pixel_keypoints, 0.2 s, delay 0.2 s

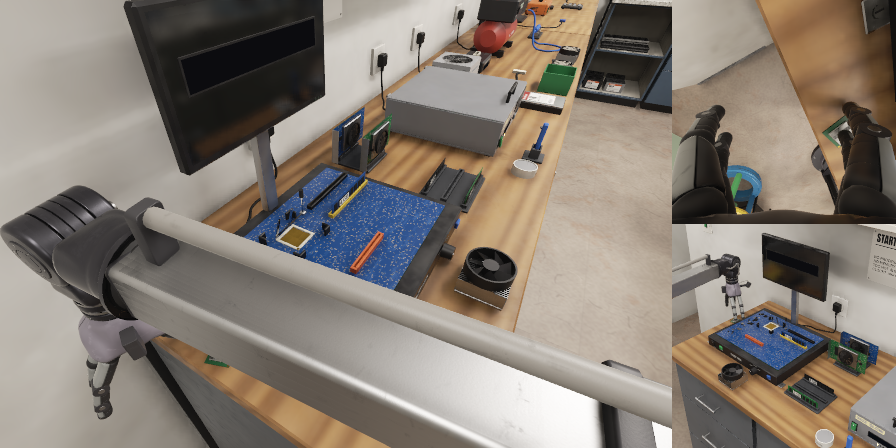R -242 196 482, 1 75 66, 82 -38 42, 126, tips 19 -74 147, 18 74 147, -18 75 146, -18 -74 147. Camera 476, -1 -76 -65

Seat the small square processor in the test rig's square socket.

R286640491262763490373675492t500500500i500501500m500495502r500500500
